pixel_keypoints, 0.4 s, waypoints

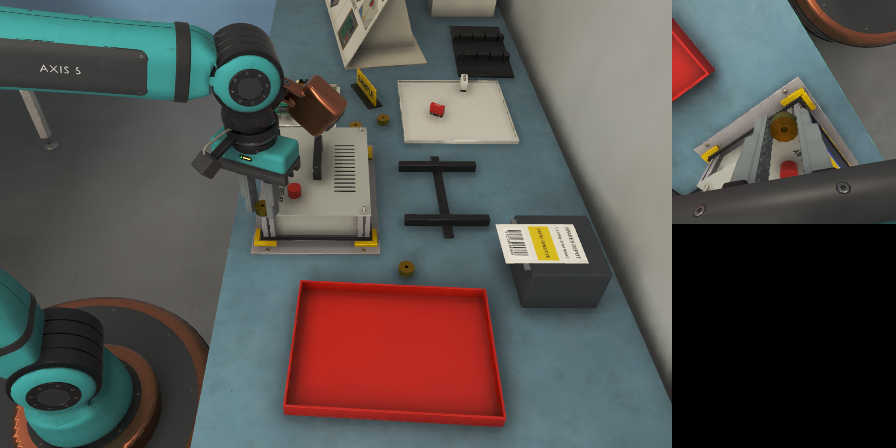R -108 -27 841, 0 71 71, -92 -28 28, 23. Camera 671, 0 -71 -70

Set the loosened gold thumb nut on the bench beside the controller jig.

R417463515430557514421546512
